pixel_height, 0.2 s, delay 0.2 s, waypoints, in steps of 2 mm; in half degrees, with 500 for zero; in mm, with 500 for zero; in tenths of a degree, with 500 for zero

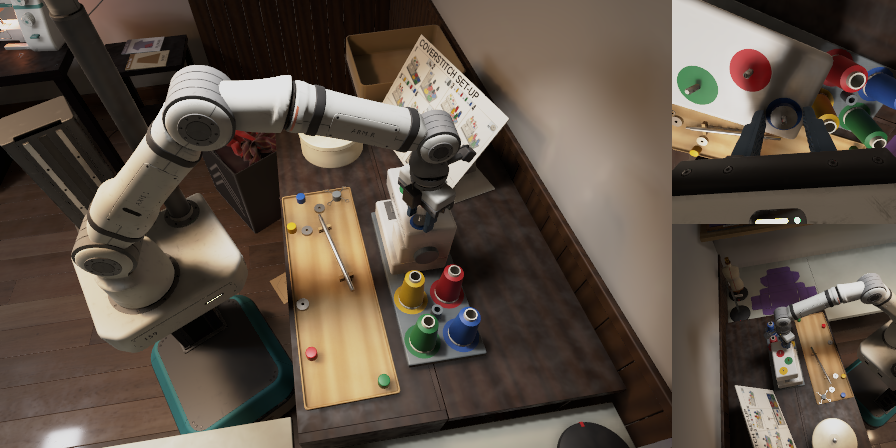R 142 688 527, 0 100 0, 55 0 -83, 42. Base. Camera 1762, -4 80 60, 100 5 0

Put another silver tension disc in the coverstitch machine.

R412212552500501500500 B501500500
